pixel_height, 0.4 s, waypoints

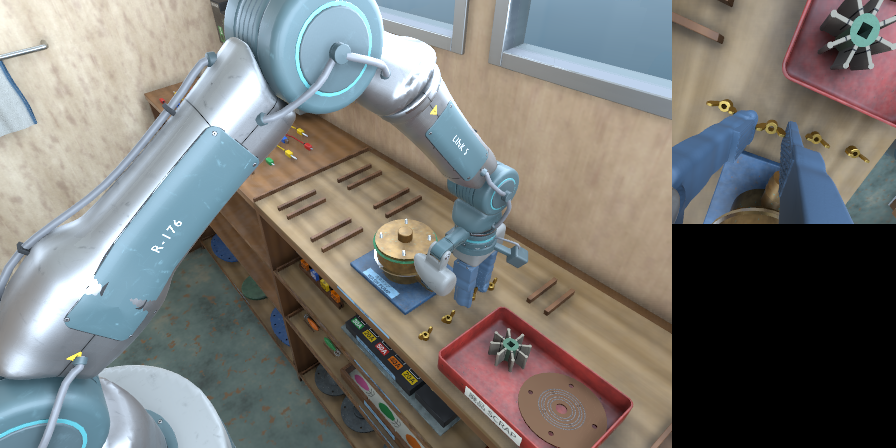R 179 635 541, -1 100 0, -74 -1 -67, 31. Base. Camera 676, -5 64 77, 100 8 0

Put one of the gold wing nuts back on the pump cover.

R463260124500521500494 B500500500
